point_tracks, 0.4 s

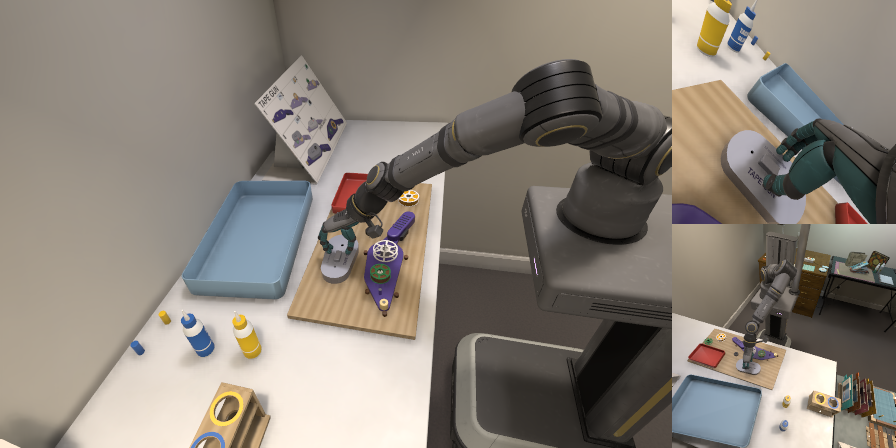R 6 58 851, 7 76 65, -97 -10 23, 30, tips 13 18 104, 18 61 106, 3 61 105. Base. Camera 662, -9 -75 -65
0: (333.7, 207.5, 0.773)
1: (348.3, 249.6, 0.846)
2: (327.1, 247.0, 0.857)
3: (0.013, 0.018, 0.104)
4: (0.018, 0.061, 0.106)
5: (0.003, 0.061, 0.105)
base: (0.000, 0.000, 0.000)

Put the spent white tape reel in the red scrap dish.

0: (373.6, 197.3, 0.769)
1: (394.9, 241.2, 0.836)
2: (355.2, 237.2, 0.858)
3: (0.013, -0.003, 0.104)
4: (0.018, 0.081, 0.106)
5: (0.003, 0.081, 0.105)
